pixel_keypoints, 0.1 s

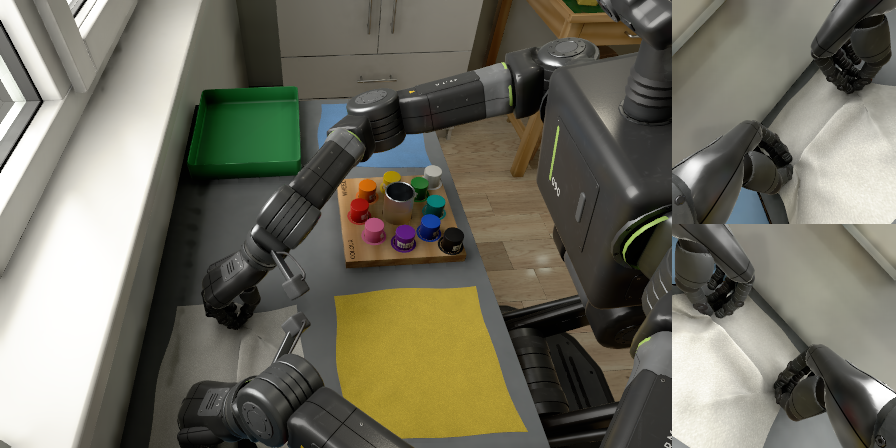R -163 157 767, -1 68 73, -95 23 -23, 0, tips 16 40 121, 21 50 125, 4 52 124, -13 49 122, -28 51 110. L -155 280 655, -1 67 74, 97 20 -17, 2, tips 15 -40 123, 21 -56 124, 4 -58 124, -12 -54 122, -28 -56 109. Base. Camera 687, 0 -67 -74

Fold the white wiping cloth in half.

R389578503407639503395644503t500496502i499498500m500499501r500498499l500498500 L373745502398801501381793503t500504501i500498501m500499500r500499500l500499500 B500500500
